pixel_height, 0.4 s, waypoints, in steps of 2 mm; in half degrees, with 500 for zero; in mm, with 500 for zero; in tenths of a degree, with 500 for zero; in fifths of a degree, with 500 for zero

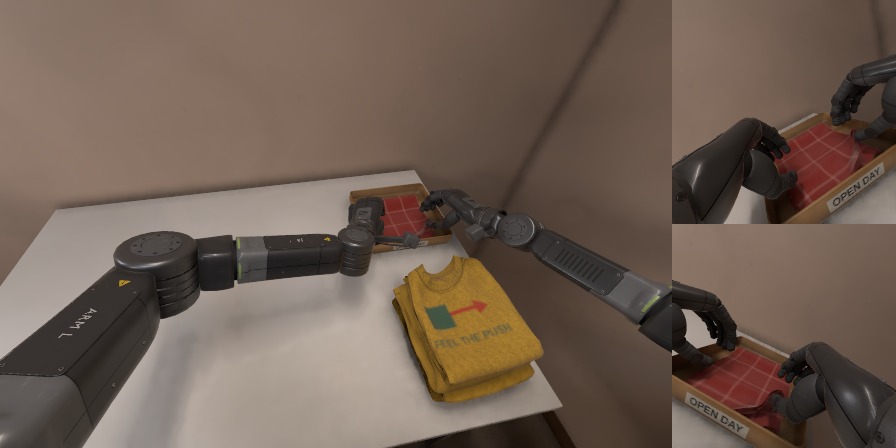R 235 513 523, -45 82 36, -23 -50 84, 26, tips 15 26 124, 21 68 126, 4 68 125, -12 68 122, -27 70 109. L 111 514 506, 34 82 47, 1 50 -87, 26, tips 15 -26 124, 21 -68 125, 4 -67 125, -12 -68 122, -28 -70 110. Base. Head 0 42. Camera 1348, 0 72 69, 100 0 0

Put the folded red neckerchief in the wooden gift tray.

R434219427492500498501t500500500i500500499m500500500r500500500l499500501 L384224426491500499501t500500500i500499499m500500500r500500500l500500500 B500500500 E499500
